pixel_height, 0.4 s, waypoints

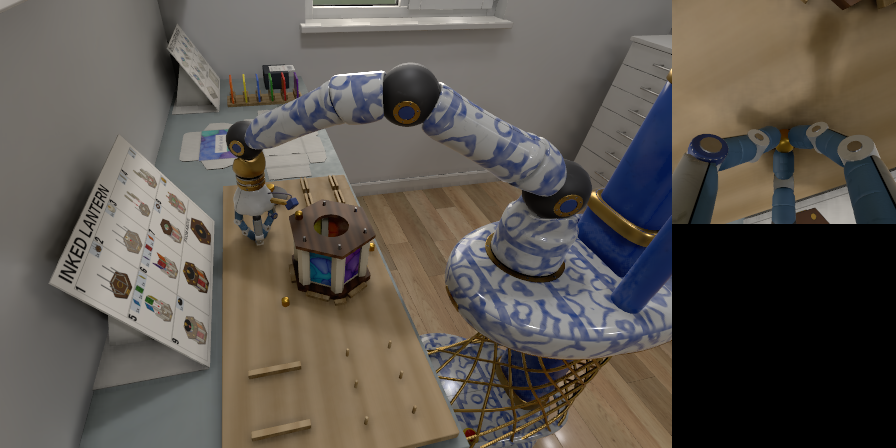R -167 600 673, 0 100 0, -69 0 -72, 9, tips 0 -12 145, 11 7 145, -11 6 145. Base. Camera 639, 2 64 77, 100 -3 0

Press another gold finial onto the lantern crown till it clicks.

R257226067500500500516t500525483i469481473m531482473 B500500500
